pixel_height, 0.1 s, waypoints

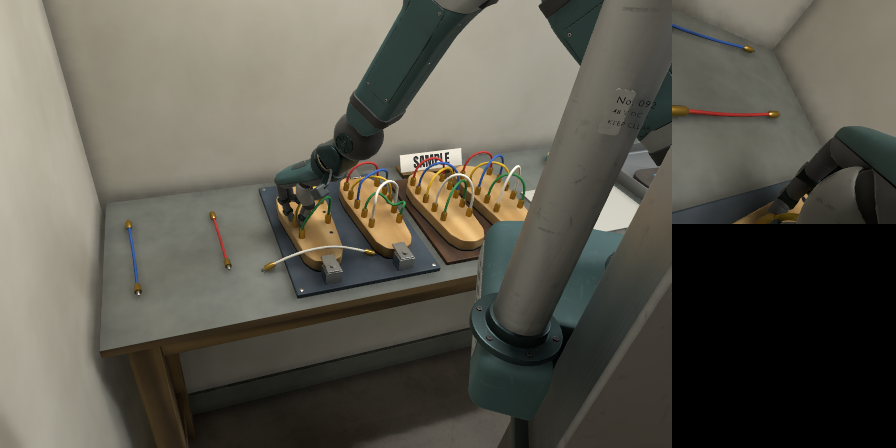R -41 565 742, 2 100 3, -81 0 59, 0, tips 14 37 124, 16 57 125, 7 45 63. Base. Camera 612, 4 61 79, 100 -6 0

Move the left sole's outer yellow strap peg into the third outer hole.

R295215051500500500500t506534483i507468482m500500500 B500500500
